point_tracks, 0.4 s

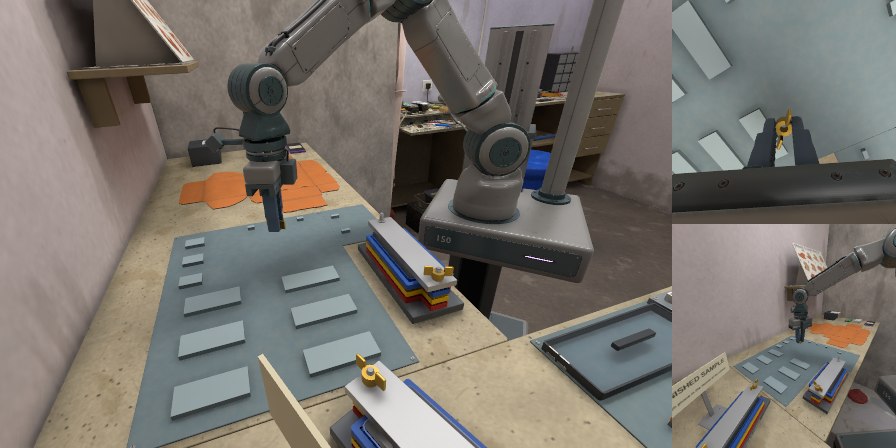R -110 -4 591, 3 88 47, 9 -47 88, 16. Base. Camera 371, -4 -88 -47
0: (266.0, 156.1, 0.534)
1: (272.1, 225.4, 0.575)
2: (277.1, 216.2, 0.607)
base: (0.000, 0.000, 0.000)

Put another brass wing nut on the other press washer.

0: (336.2, 135.9, 0.551)
1: (340.5, 202.6, 0.599)
2: (336.4, 198.7, 0.616)
